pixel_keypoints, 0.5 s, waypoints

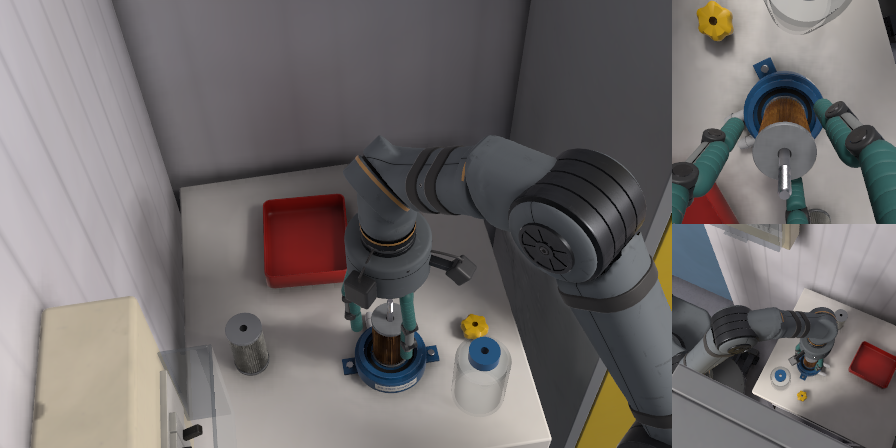R 72 132 1139, 6 60 79, 44 70 -57, 73. Camera 1089, -5 -61 -79

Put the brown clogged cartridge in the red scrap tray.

R551573501543625491561671511
